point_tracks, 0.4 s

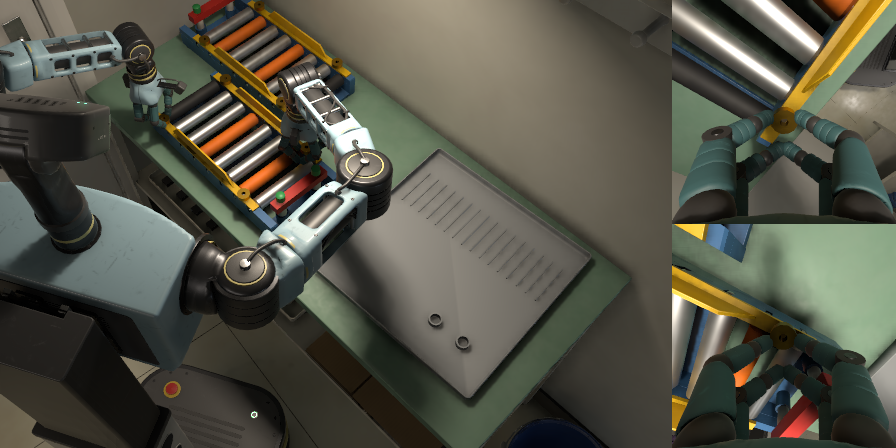R -72 -155 1490, -1 53 85, 95 26 -15, 19, tips 17 -18 131, 19 17 131, -19 5 127, -19 -7 127. L -410 -246 1547, 0 53 85, -21 83 -51, 18, tips 19 17 130, 19 -17 130, -19 -5 126, -19 5 126. Base. Camera 1264, 0 -53 -85
0: (300.4, 116.7, 1.388)
1: (294.0, 150.6, 1.493)
2: (310.9, 154.8, 1.487)
3: (0.017, -0.018, 0.131)
4: (0.019, 0.017, 0.131)
5: (-0.019, 0.005, 0.127)
6: (-0.019, -0.007, 0.127)
10: (143.9, 78.7, 1.445)
11: (153.5, 121.9, 1.537)
12: (159.2, 109.6, 1.557)
13: (0.019, 0.017, 0.130)
14: (0.019, -0.017, 0.130)
15: (-0.019, -0.005, 0.126)
16: (-0.019, 0.005, 0.126)
base: (0.000, 0.000, 0.000)

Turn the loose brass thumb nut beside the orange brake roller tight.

0: (300.6, 115.6, 1.388)
1: (293.4, 149.1, 1.493)
2: (312.4, 154.0, 1.486)
3: (0.017, -0.022, 0.131)
4: (0.019, 0.021, 0.131)
5: (-0.019, 0.008, 0.127)
6: (-0.019, -0.010, 0.127)
10: (142.3, 77.7, 1.444)
11: (151.5, 121.9, 1.535)
12: (158.1, 108.0, 1.557)
13: (0.019, 0.021, 0.130)
14: (0.019, -0.021, 0.130)
15: (-0.019, -0.009, 0.126)
16: (-0.019, 0.008, 0.126)
base: (0.000, 0.000, 0.001)
